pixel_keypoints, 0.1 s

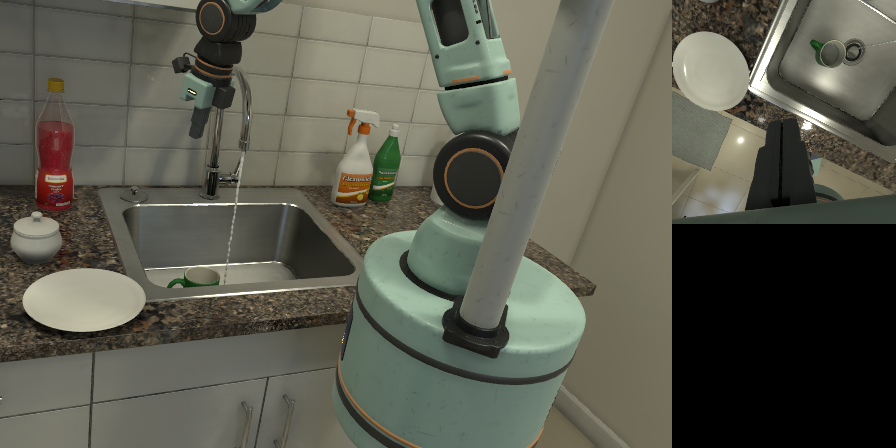R -257 -146 1154, -33 83 45, 42 -30 86, 0. Camera 1585, 19 -89 -41

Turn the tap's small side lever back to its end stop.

R401301553377386552386383555
